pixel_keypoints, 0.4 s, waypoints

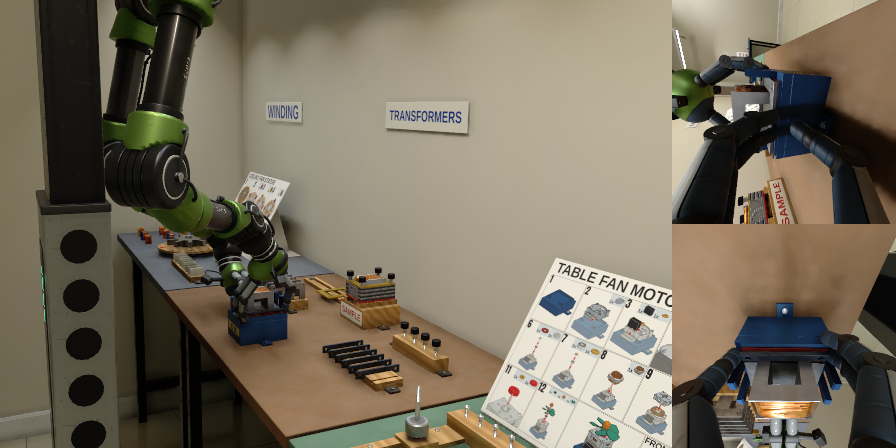R -162 194 1466, -13 91 40, -85 10 -52, 89, tips 0 -55 145, 12 48 147, -12 54 146. L -208 190 1559, 41 46 -79, -15 89 44, 12, tips 0 16 145, 12 -14 146, -12 -14 146. Base. Camera 1340, 2 -98 -17

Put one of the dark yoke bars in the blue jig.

R432557500446622497408633503t500503500i500501500m500495500 L398580498411629499413608497t500499500i500500500m500500500 B500500500
